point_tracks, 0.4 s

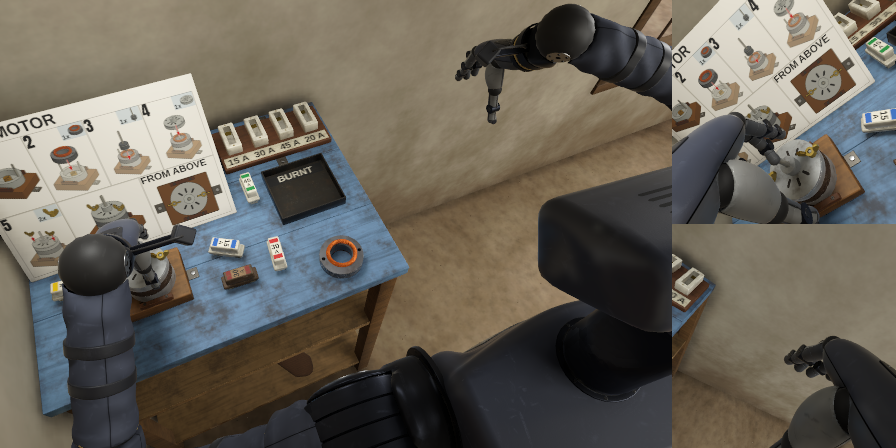R 259 -237 839, -3 54 84, -32 -81 50, 96, tips 15 -12 123, 21 106 124, 4 106 125, -13 107 122, -28 104 102. L -312 66 744, -3 54 84, 40 78 -48, 67, tips 22 -11 128, 24 -106 124, 5 -80 125, -10 -39 63, -21 -38 56. Base. Camera 844, 3 -54 -84
0: (497.8, 36.6, 0.737)
1: (491.3, 115.8, 0.810)
2: (461.5, 73.7, 0.868)
3: (0.015, -0.012, 0.123)
4: (0.021, 0.106, 0.124)
5: (0.004, 0.106, 0.125)
6: (-0.013, 0.107, 0.122)
7: (-0.028, 0.104, 0.102)
10: (116.3, 224.0, 0.643)
11: (149.4, 285.9, 0.723)
12: (138.6, 242.1, 0.765)
13: (0.022, -0.011, 0.128)
14: (0.024, -0.106, 0.124)
15: (0.005, -0.080, 0.125)
16: (-0.010, -0.039, 0.063)
17: (-0.021, -0.038, 0.056)
base: (0.000, 0.000, 0.000)

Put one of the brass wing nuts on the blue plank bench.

10: (116.3, 224.0, 0.643)
11: (151.3, 293.7, 0.716)
12: (137.0, 235.2, 0.772)
13: (0.015, 0.012, 0.123)
15: (0.007, -0.106, 0.125)
16: (-0.010, -0.041, 0.066)
17: (-0.021, -0.039, 0.059)
